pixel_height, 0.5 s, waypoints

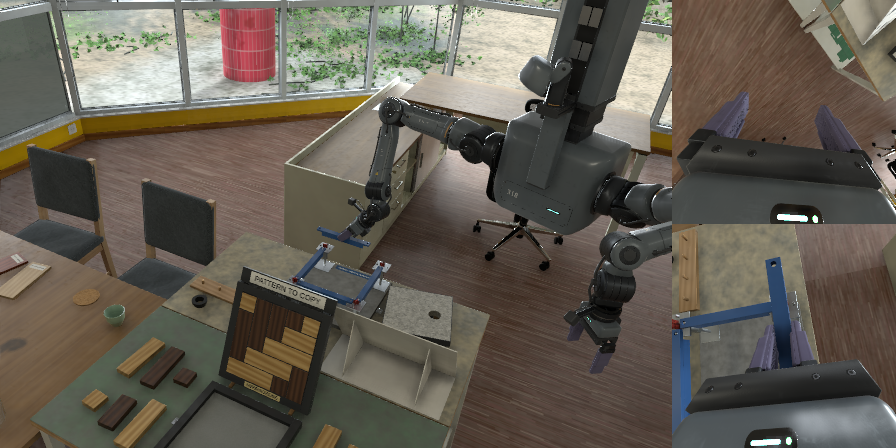R 94 1215 1758, -58 77 28, 44 0 90, 22. L 649 941 918, 0 100 0, -14 0 99, 94. Base. Camera 1413, 3 55 83, 100 -5 0

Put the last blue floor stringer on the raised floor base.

R351245165500501499479 L584351472 B500500500
